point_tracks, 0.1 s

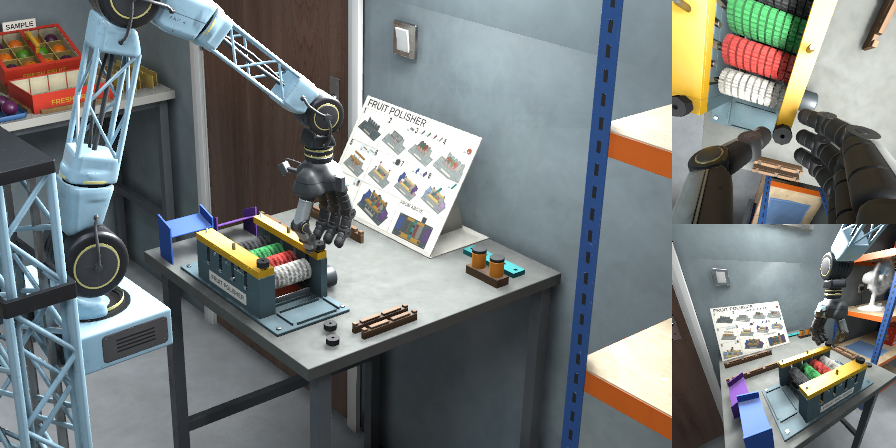R -34 29 2337, 0 92 39, 63 -31 71, 33, tips 0 -29 176, 30 26 178, 0 27 178, -30 26 178. Base. Camera 1104, 0 -92 -40
0: (318.1, 183.6, 2.290)
1: (310.5, 240.9, 2.318)
2: (326.7, 233.0, 2.356)
3: (0.000, -0.029, 0.176)
4: (0.030, 0.026, 0.178)
5: (0.000, 0.027, 0.178)
6: (-0.030, 0.026, 0.178)
base: (0.000, 0.000, 0.000)

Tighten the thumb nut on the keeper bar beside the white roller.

0: (318.4, 183.4, 2.289)
1: (314.8, 241.7, 2.313)
2: (322.6, 231.9, 2.360)
6: (-0.030, 0.027, 0.178)
